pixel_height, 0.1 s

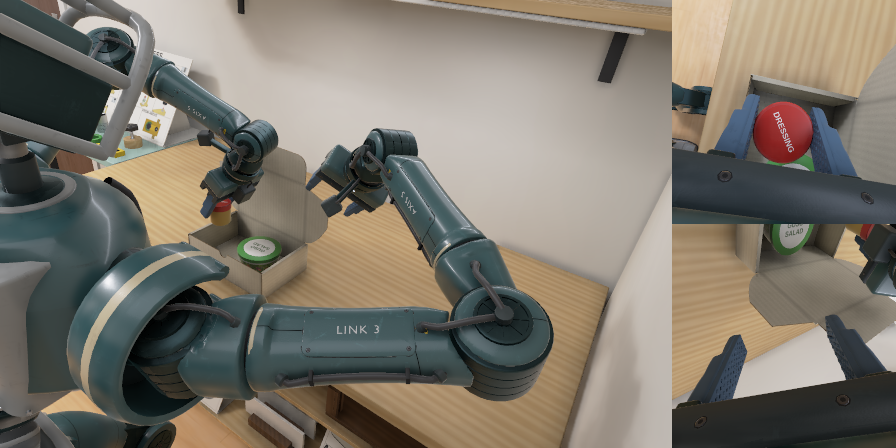R 20 373 719, -35 69 64, -85 -52 10, 73. L -211 465 819, -45 83 32, 58 0 81, 44. Base. Camera 597, 4 51 86, 100 -8 0

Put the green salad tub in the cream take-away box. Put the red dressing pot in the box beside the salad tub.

R330190230487526546474 L216206132500500500495 B500500500
